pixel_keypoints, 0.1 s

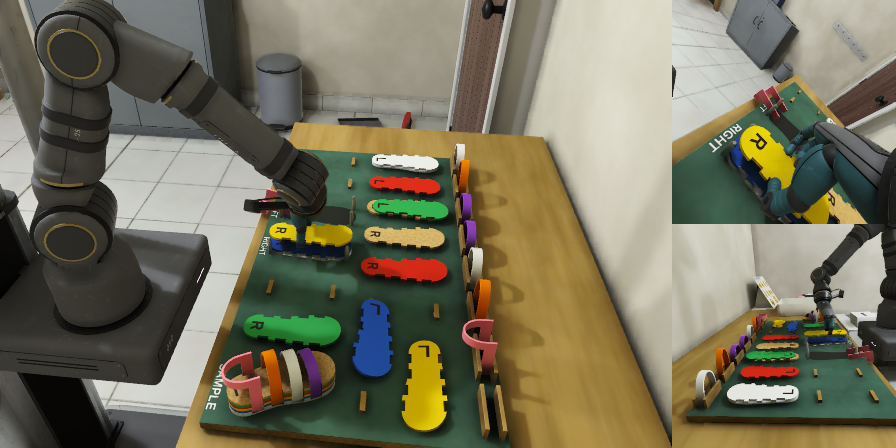R -58 19 957, -4 79 61, 10 -60 79, 22, tips 13 15 91, 14 62 92, 5 37 55. Base. Camera 650, 1 -79 -61

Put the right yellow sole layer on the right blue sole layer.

R467444514466534519468520506t500503499i501496499m500500501 B500500500
